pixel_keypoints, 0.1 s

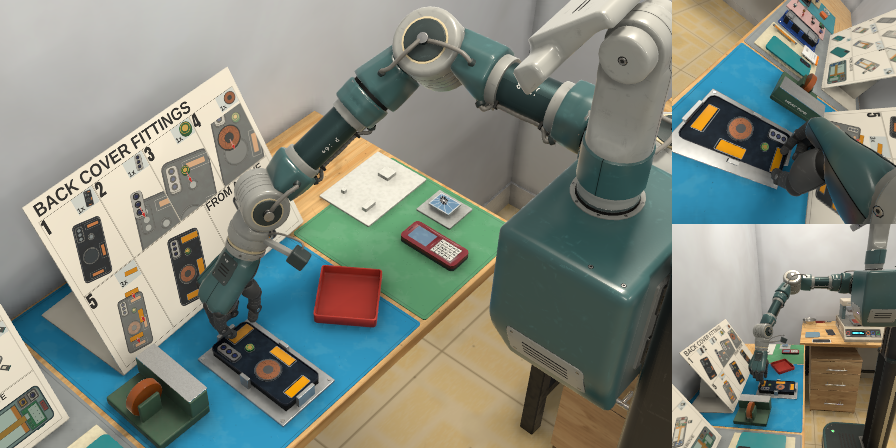R -143 152 1620, 16 60 79, -75 59 -30, 13, tips 15 28 124, 14 68 126, 6 44 75, -10 40 66, -21 39 59. Base. Camera 1294, -1 -71 -70

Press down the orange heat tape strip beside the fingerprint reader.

R385569491411628492397644492t500500500i500498499m500500500r500500500l500500500 B500500500
